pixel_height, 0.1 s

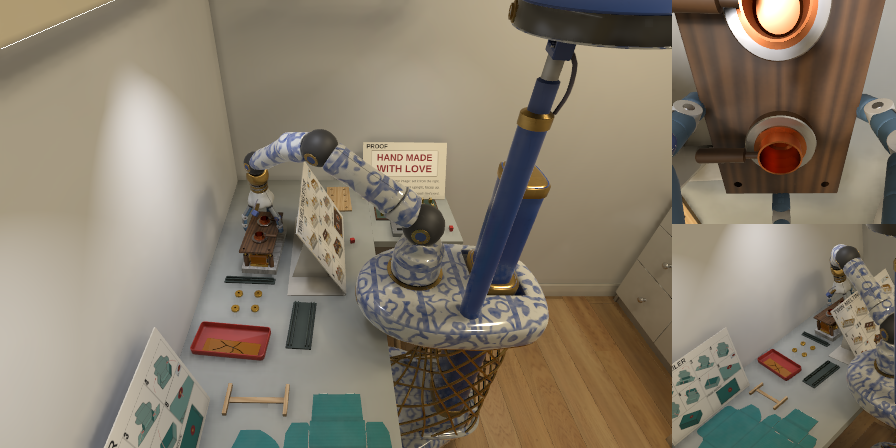R -245 891 1138, 1 100 7, -83 -3 55, 122, tips 0 -74 147, 60 33 148, -57 29 148. Base. Camera 993, 1 62 78, 100 -1 0

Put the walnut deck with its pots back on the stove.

R264221102499500500485t502519503i481479501m506493501 B500500500
